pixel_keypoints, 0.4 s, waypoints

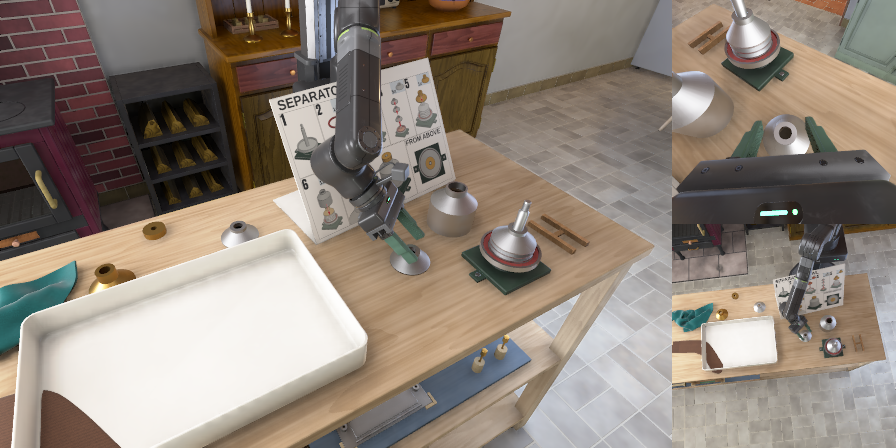R 150 40 776, 67 69 27, -34 61 -72, 60. Base. Camera 574, 0 -77 -64

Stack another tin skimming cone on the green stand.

R537467502579521486574543520 B500500500
